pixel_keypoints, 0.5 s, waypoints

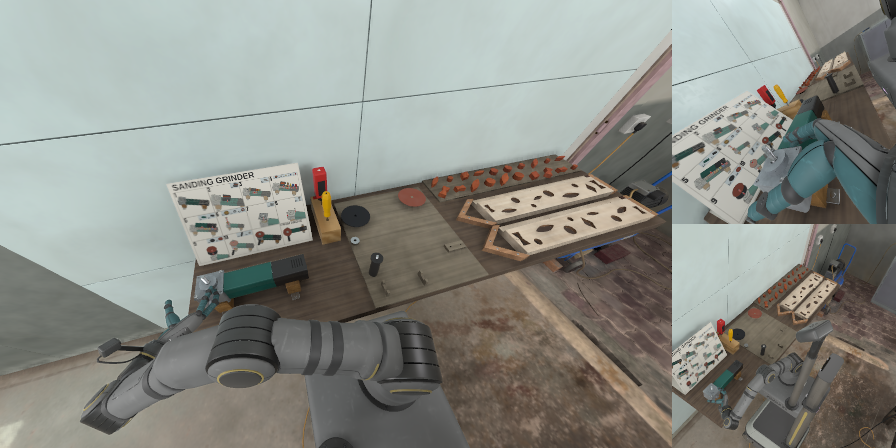R -359 181 557, -37 -55 75, 93 -23 29, 81, tips 13 -10 103, 18 86 105, 3 89 105. Base. Camera 675, 0 -65 -76

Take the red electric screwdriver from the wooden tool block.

R349666472334612480370593477t500517502i500490500m500488500 B500500500
